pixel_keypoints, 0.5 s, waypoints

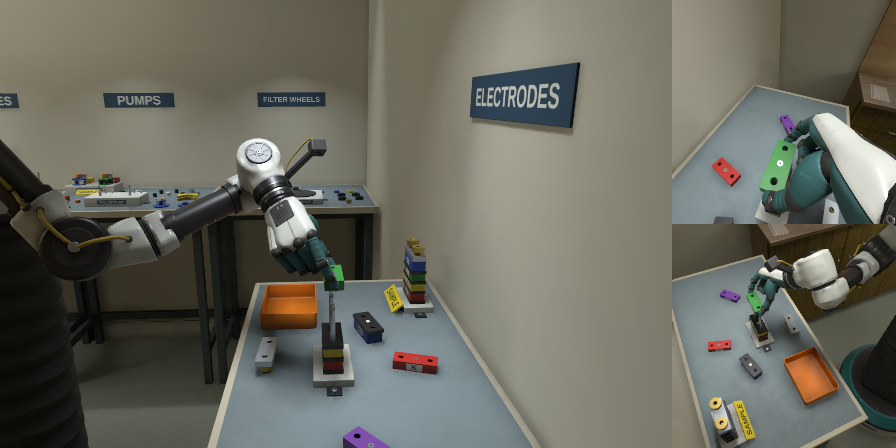R -7 77 737, 54 81 25, 6 26 -96, 45, tips 15 5 125, 15 87 125, 6 44 64, -10 41 57, -21 40 52. Base. Camera 432, 0 -97 -26

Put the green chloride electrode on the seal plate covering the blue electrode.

R477498578511572573519588599t501516499i501485499m500501499r499501499l500501499 B500500500
